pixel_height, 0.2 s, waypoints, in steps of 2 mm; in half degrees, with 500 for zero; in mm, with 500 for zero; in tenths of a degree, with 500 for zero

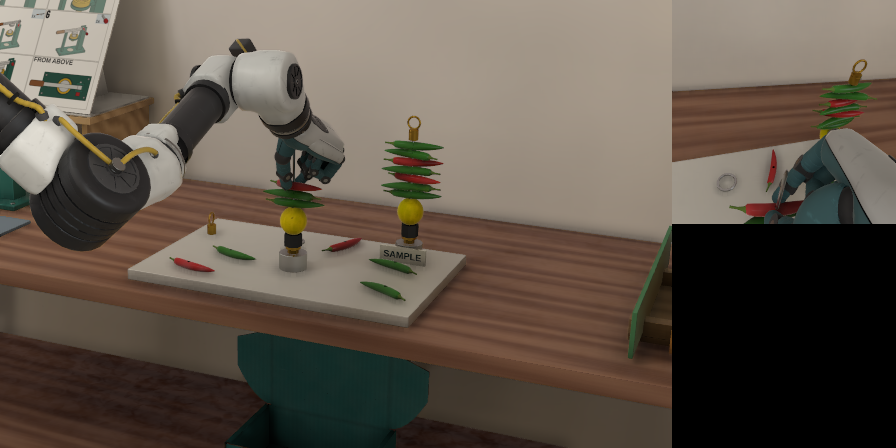R -47 414 1506, -26 88 39, 83 0 55, 1, tips 16 34 124, 17 55 124, 7 45 62, -11 43 56, -22 42 51. Base. Camera 1380, 1 30 95, 100 -2 0

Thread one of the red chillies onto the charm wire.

R295180483500500500509t500493500i499508500m500500501r500500500l501499501 B500500500
